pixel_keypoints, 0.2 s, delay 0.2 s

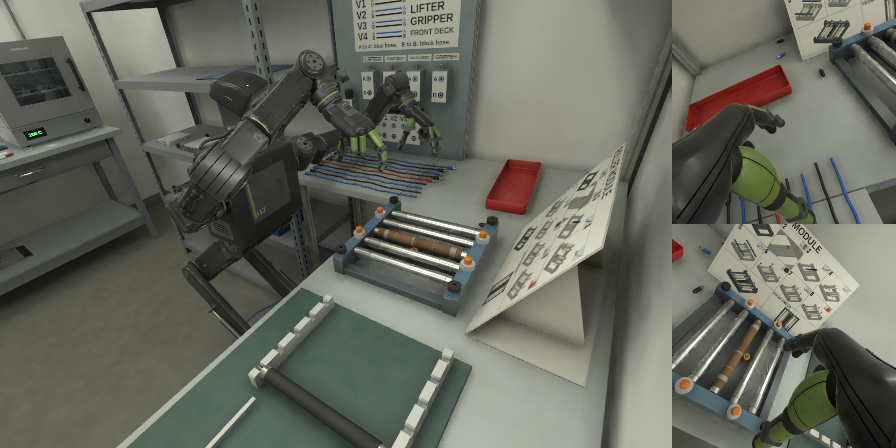R 56 -145 783, 11 85 52, 81 23 -54, 96, tips 15 -12 123, 23 106 124, 6 106 125, -10 40 66, -21 39 60. L 264 -244 1109, -8 95 31, -86 -23 47, 96, tips 15 12 123, 23 -106 124, 6 -106 125, -10 -40 66, -21 -39 60. Base. Camera 552, -11 -84 -52

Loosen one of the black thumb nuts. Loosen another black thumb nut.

R519325500t500500500i500500500r500500500l500500500 L584342452560397456595406450t500500500i499500500m500500500r500500500l500500500 B500500500
